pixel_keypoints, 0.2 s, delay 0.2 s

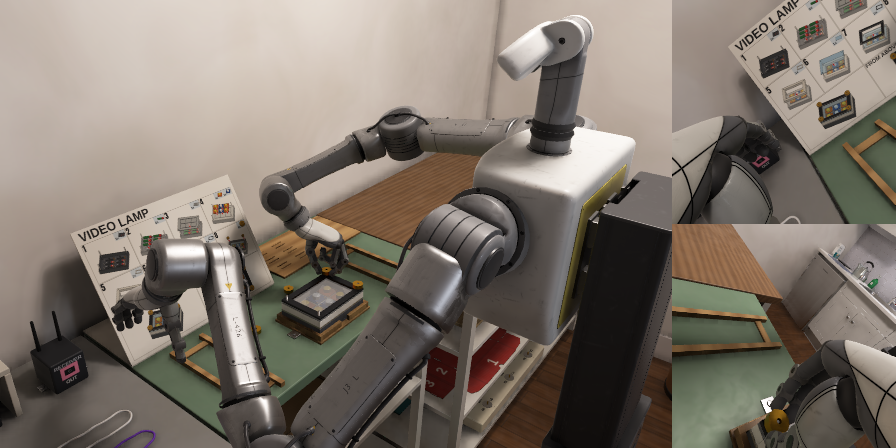R -24 110 1458, 1 89 45, 100 0 -2, 16, tips 16 34 133, 25 68 135, 7 65 134, -11 46 60. L -318 206 1071, 0 89 45, 78 29 -56, 104, tips 7 24 126, 25 -126 126, 7 -126 127, -11 -127 123. Base. Camera 830, 1 -89 -45

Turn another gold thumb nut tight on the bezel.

R488500503487563507492568497t500510498i499494498m500497499r500499500 L314585500t500499500m500501500r500500500 B500500500
